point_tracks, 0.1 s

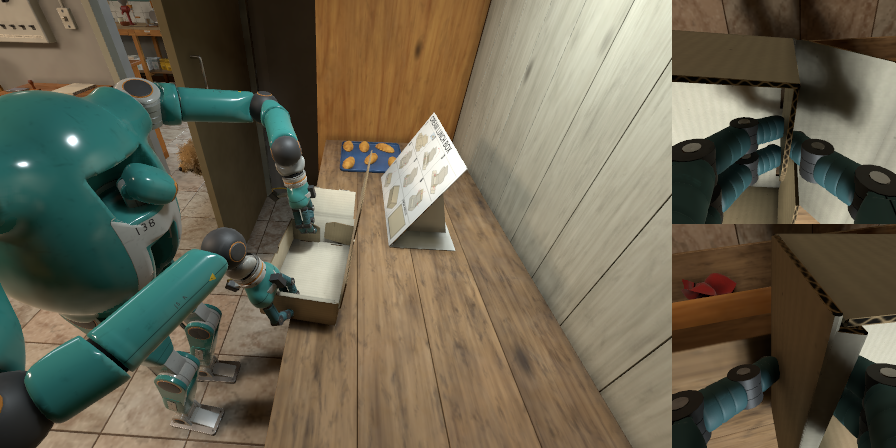R -102 187 664, 36 62 70, 8 -77 64, 4, tips 0 -10 143, 12 12 144, -12 11 144. L -73 10 855, 19 78 59, 16 -62 77, 0, tips 0 8 145, 12 -6 145, -12 -7 147. Base. Camera 599, 2 -78 -62
0: (259.9, 281.0, 0.581)
1: (287.8, 312.5, 0.657)
2: (289.7, 302.1, 0.672)
3: (0.000, -0.010, 0.143)
4: (0.012, 0.012, 0.144)
5: (-0.012, 0.011, 0.144)
10: (298.1, 190.8, 0.784)
11: (310.1, 224.3, 0.863)
12: (308.5, 228.7, 0.847)
13: (0.000, 0.008, 0.145)
14: (0.012, -0.006, 0.145)
15: (-0.012, -0.007, 0.147)
base: (0.000, 0.000, 0.000)

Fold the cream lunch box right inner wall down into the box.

0: (260.5, 281.2, 0.581)
1: (288.6, 311.6, 0.659)
2: (290.1, 303.0, 0.671)
3: (0.000, 0.006, 0.136)
4: (0.012, -0.003, 0.139)
5: (-0.012, -0.005, 0.137)
10: (298.7, 192.3, 0.787)
11: (310.6, 225.5, 0.865)
12: (309.1, 229.9, 0.850)
13: (0.000, 0.005, 0.143)
14: (0.012, -0.004, 0.144)
15: (-0.012, -0.004, 0.146)
